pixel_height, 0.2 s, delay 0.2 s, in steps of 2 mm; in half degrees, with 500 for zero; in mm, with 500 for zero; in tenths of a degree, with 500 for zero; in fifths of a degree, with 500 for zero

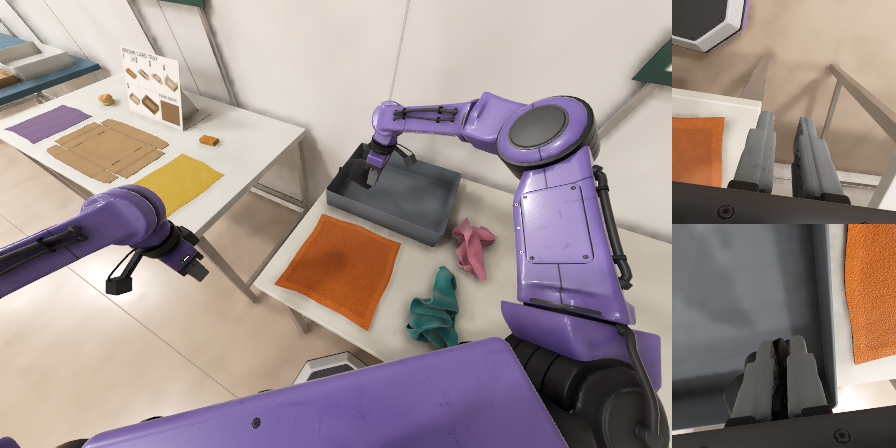R 121 517 548, -7 100 4, -46 0 -89, 12. L -314 477 211, 0 100 0, -87 0 49, 19. Base. Head -11 54. Camera 1489, 0 81 58, 100 0 0

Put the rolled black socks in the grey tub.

R369188459502501503497 L196270506 B500500500 E501500
